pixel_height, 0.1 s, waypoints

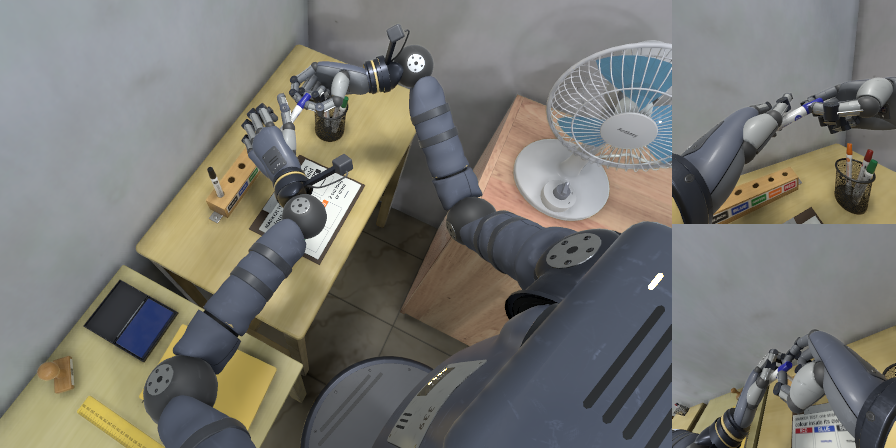R -42 616 531, -64 23 -73, -75 2 67, 1, tips 19 36 107, 18 59 108, 6 45 63, -10 42 56, -22 42 51. L -75 679 530, 8 58 81, 69 55 -46, 0, tips 65 -96 78, 23 -77 101, 5 -77 107, -13 -74 102, -30 -58 85. Base. Camera 869, 3 90 44, 100 -4 0

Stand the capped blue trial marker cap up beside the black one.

R299107253501500499499t504529475i508470473m500500500r500500500l501499501 L284129190500500500500t500500501i500508498m500506498r501507498l500499500 B500500500
